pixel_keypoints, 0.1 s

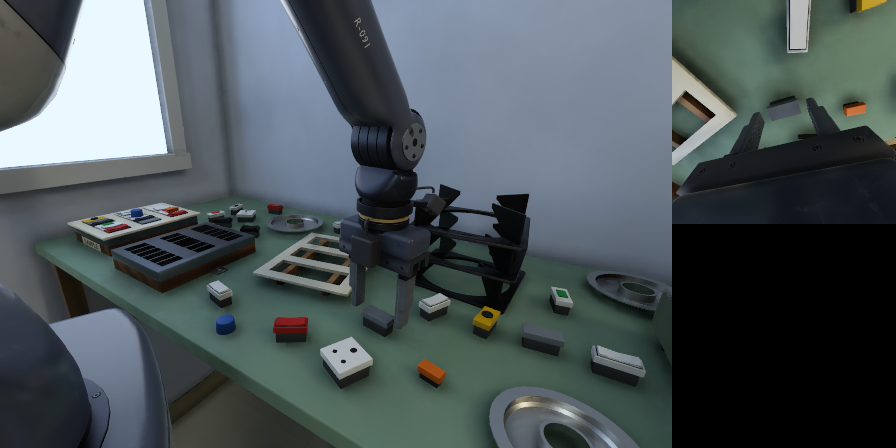R 59 114 441, -1 95 31, 72 22 -66, 63. Base. Camera 1085, 1 -95 -32

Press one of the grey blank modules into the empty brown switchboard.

R545505504 B500500500
